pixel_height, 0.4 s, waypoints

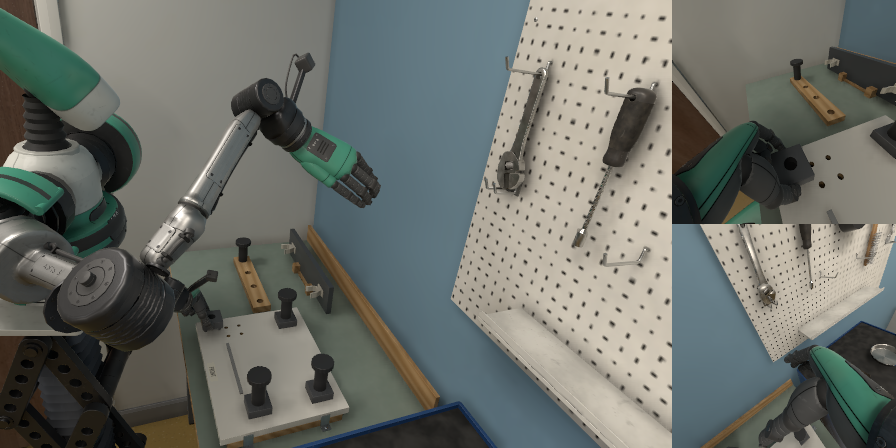R 47 277 775, 25 67 70, 89 13 -44, 96, tips 15 -12 123, 21 106 124, 4 106 125, -13 107 122, -28 104 102. L -259 806 1002, 43 89 17, 38 0 -93, 32, tips 15 -14 125, 16 -77 125, 6 -45 63, -10 -43 56, -22 -42 51. Base. Camera 852, 5 44 90, 99 -11 0

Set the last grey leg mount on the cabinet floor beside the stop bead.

R344174575 L218317041499501498485t502478497i502521496m500501500r500500500l501500500 B500500500
